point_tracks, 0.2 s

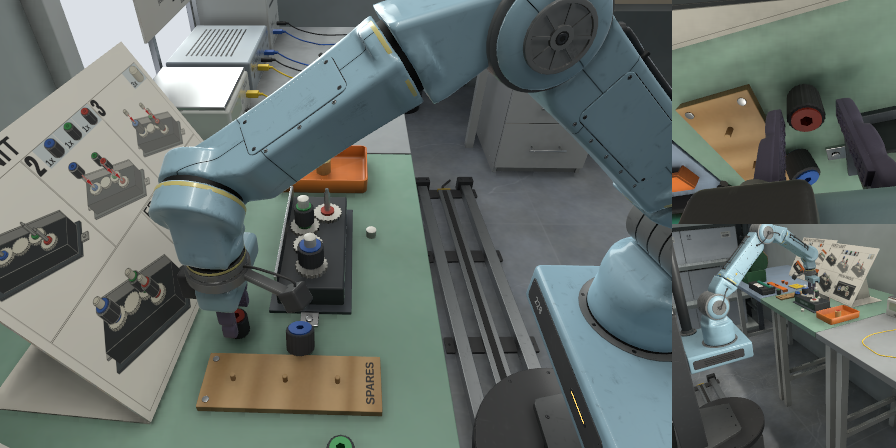R -127 122 567, 0 77 64, 12 -63 77, 39. Camera 491, -1 -77 -64
0: (214.1, 251.2, 0.490)
1: (222.8, 343.7, 0.544)
2: (237.1, 305.3, 0.589)

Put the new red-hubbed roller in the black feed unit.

0: (215.7, 255.2, 0.497)
1: (224.8, 344.5, 0.553)
2: (237.6, 309.5, 0.594)
